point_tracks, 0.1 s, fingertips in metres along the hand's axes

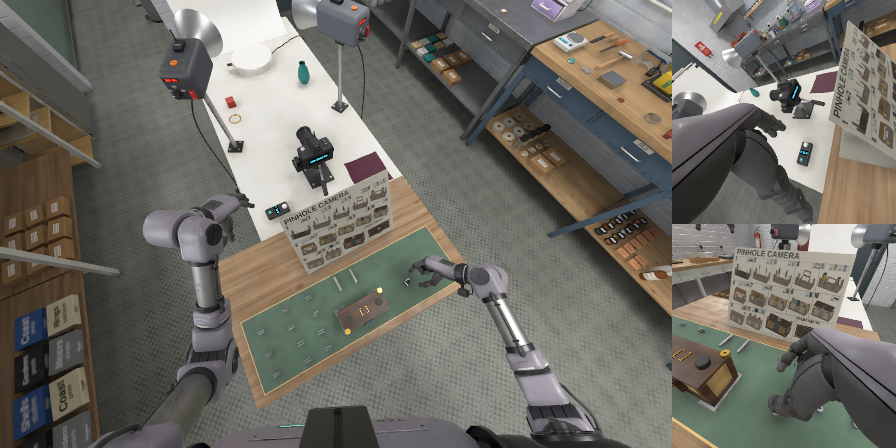R 287 191 793, -43 59 68, -53 -78 34, 21, tips 15 22 124, 23 71 126, 5 44 75, -11 40 66, -27 37 60. L -285 -9 669, 0 36 93, -29 89 -34, 96, tips 15 12 123, 26 -105 124, 5 -106 125, -16 -106 122, -40 -102 103. Base. Head -3 69. Camera 940, 0 -36 -93
0: (441.5, 260.6, 0.711)
1: (419.8, 281.9, 0.786)
2: (412.3, 272.0, 0.800)
3 thumb: (0.015, 0.022, 0.124)
4 index: (0.023, 0.071, 0.126)
5 middle: (0.005, 0.044, 0.075)
6 ring: (-0.011, 0.040, 0.066)
7 little: (-0.027, 0.037, 0.060)
10: (220.2, 202.1, 0.557)
11: (230.5, 237.8, 0.649)
12: (247.7, 203.3, 0.689)
13 thumb: (0.015, 0.012, 0.123)
14 index: (0.026, -0.105, 0.124)
15 middle: (0.005, -0.106, 0.125)
16 ring: (-0.016, -0.106, 0.122)
17 little: (-0.040, -0.102, 0.103)
base: (0.000, 0.000, 0.000)
head: (-0.050, 1.200)

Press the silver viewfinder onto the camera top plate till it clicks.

0: (437.3, 262.3, 0.752)
1: (417.1, 282.4, 0.826)
2: (410.2, 273.0, 0.841)
3 thumb: (0.015, 0.022, 0.125)
4 index: (0.022, 0.071, 0.126)
5 middle: (0.005, 0.044, 0.074)
6 ring: (-0.012, 0.041, 0.065)
10: (219.8, 202.2, 0.557)
11: (230.1, 237.9, 0.649)
12: (247.3, 203.4, 0.688)
